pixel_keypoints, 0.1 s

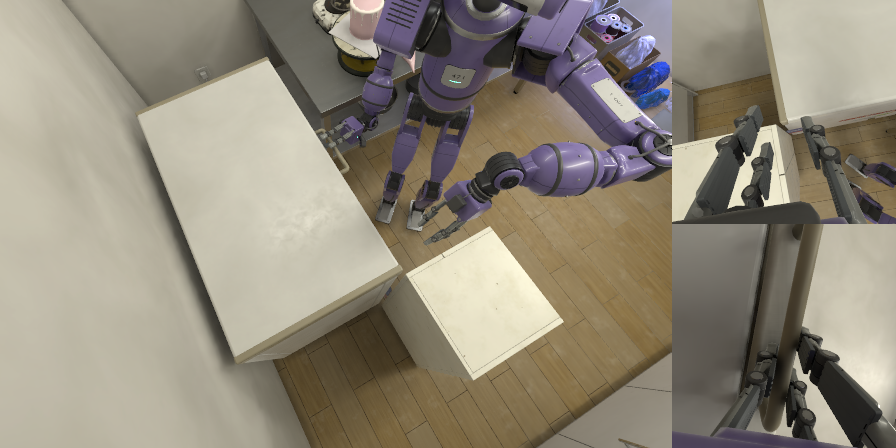R -31 -339 1380, -73 51 -46, 21 -48 -85, 16. L 265 15 927, -50 55 67, -48 -82 32, 45. Camera 2006, -3 -36 -93

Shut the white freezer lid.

R513362501491386512493370493 L625469500
